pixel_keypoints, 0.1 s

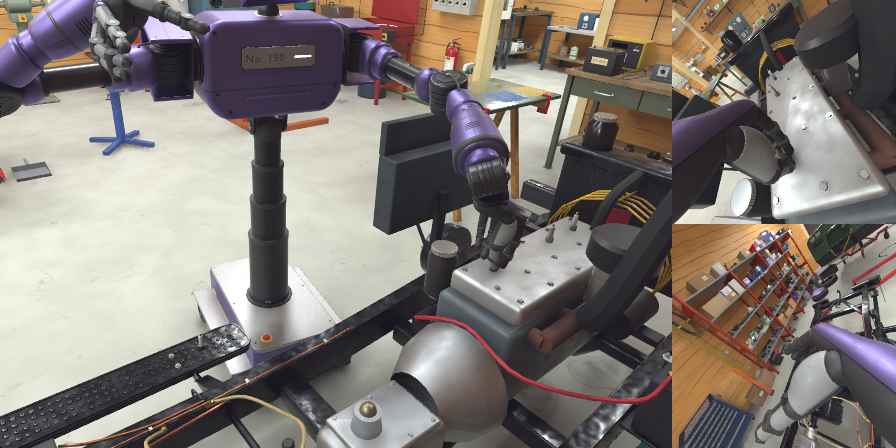R -365 -393 1083, 78 53 -33, -60 48 -64, 168, tips 26 -19 216, 37 182 218, 7 183 219, -22 184 213, -49 181 180. L 470 110 1490, -6 87 48, -65 33 -68, 9, tips 26 -64 217, 37 -98 219, 7 -102 220, -22 -95 213, -48 -98 191. Camera 1677, 5 -88 -47

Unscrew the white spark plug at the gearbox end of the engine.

R291188500361207500289239500t500500500i500500500m500500500r500500500 L669499499658555501661551497t502480494i499511497m501511496r500502500l500502500
